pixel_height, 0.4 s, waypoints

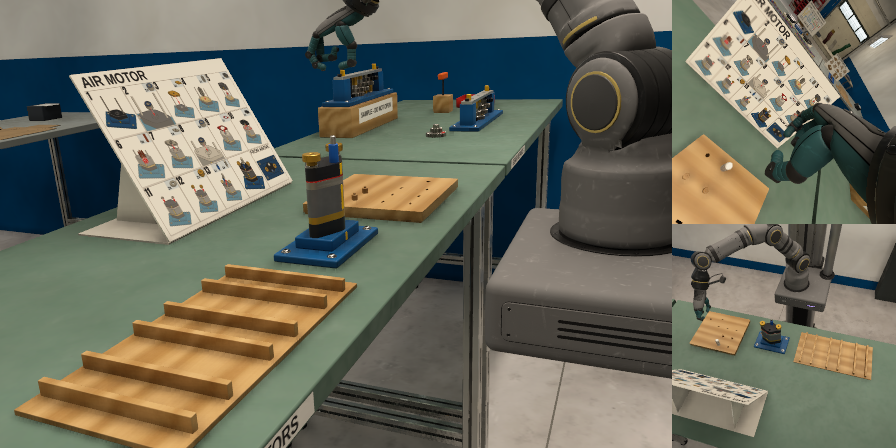R -9 73 1167, 0 100 0, -91 0 41, 14, tips 14 21 90, 14 58 91, 5 37 62. Base. Camera 306, -2 29 96, 100 5 0

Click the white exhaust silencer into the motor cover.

R336164065500500500501t500499500i500501500m500500500
